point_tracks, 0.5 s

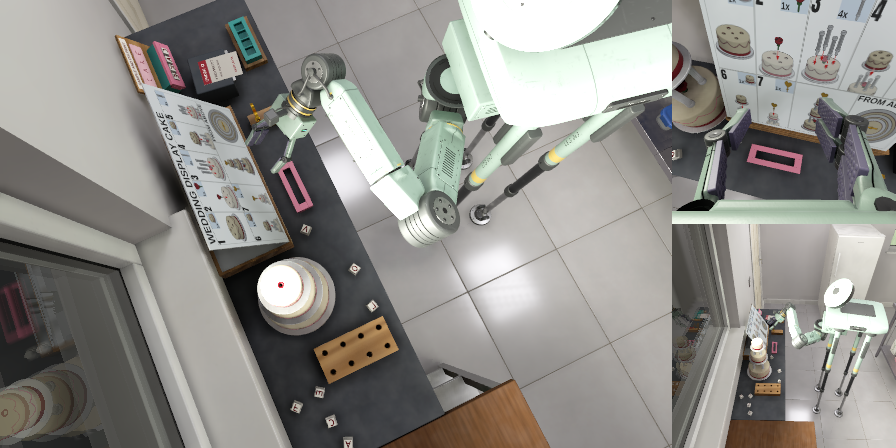R -161 -163 1077, -56 57 60, -61 -77 18, 74. Base. Camera 1287, 0 -21 -98
0: (291.2, 115.2, 1.004)
1: (277.1, 167.7, 1.068)
2: (253.4, 137.2, 1.085)
base: (0.000, 0.000, 0.000)

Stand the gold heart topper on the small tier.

0: (288.4, 89.0, 1.090)
1: (271.4, 136.7, 1.157)
2: (253.7, 106.3, 1.174)
